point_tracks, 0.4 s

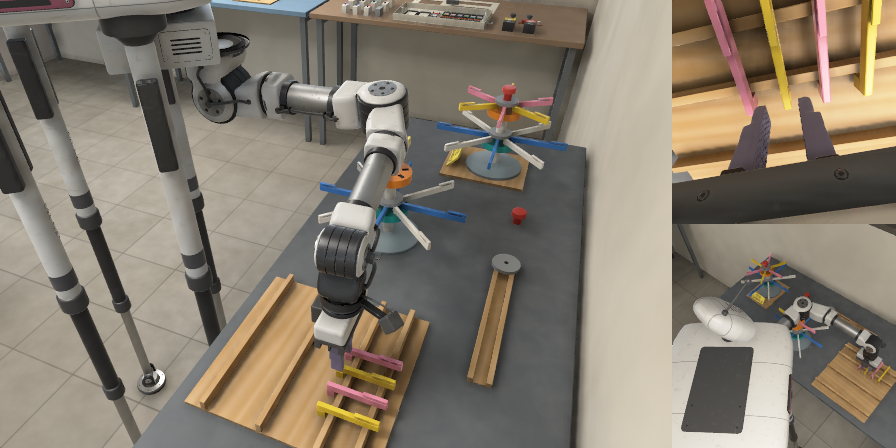R 9 213 823, 0 78 62, -36 58 -73, 28. Base. Camera 1538, -1 -79 -61
0: (341.0, 302.8, 0.749)
1: (345.6, 342.1, 0.841)
2: (335.5, 364.5, 0.806)
base: (0.000, 0.000, 0.000)

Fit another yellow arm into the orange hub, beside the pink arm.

0: (341.8, 315.6, 0.763)
1: (346.7, 353.8, 0.854)
2: (335.9, 375.9, 0.819)
